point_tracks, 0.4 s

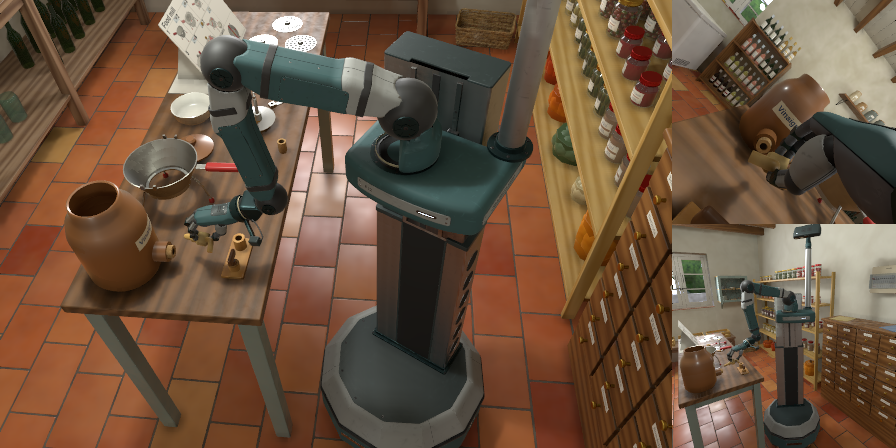R -331 32 1423, -38 53 76, -92 -27 -27, 22, tips 15 28 124, 21 64 125, 4 66 125. Base. Camera 1186, -5 -66 -75
0: (212.5, 209.7, 1.331)
1: (210.6, 238.0, 1.428)
2: (194.0, 233.6, 1.417)
3: (0.015, 0.028, 0.124)
4: (0.021, 0.064, 0.125)
5: (0.004, 0.066, 0.125)
base: (0.000, 0.000, 0.000)

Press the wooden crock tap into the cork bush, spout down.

0: (219.7, 237.1, 1.333)
1: (209.6, 245.4, 1.442)
2: (199.1, 247.2, 1.427)
3: (0.016, 0.046, 0.119)
4: (0.021, 0.054, 0.122)
5: (0.004, 0.058, 0.122)
